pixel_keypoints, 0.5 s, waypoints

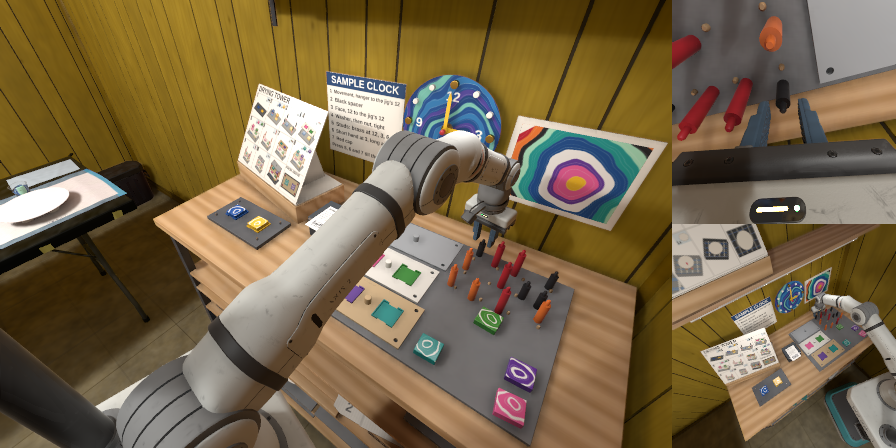R 402 40 867, 17 70 70, -64 -45 62, 31. Camera 660, -4 -78 -63

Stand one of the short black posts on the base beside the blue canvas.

R650486523651539521635525521
